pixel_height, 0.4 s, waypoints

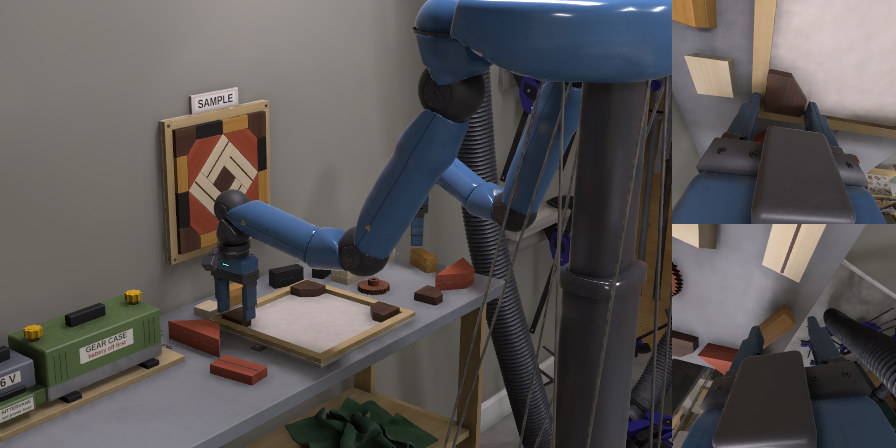R 200 778 2377, -1 100 0, 6 0 100, 64. L -208 811 1982, 1 100 0, 78 -1 -63, 64. Base. Camera 852, 0 30 95, 100 0 0

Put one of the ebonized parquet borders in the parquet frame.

R392239074501485504487 L237291071499472500500 B500500500
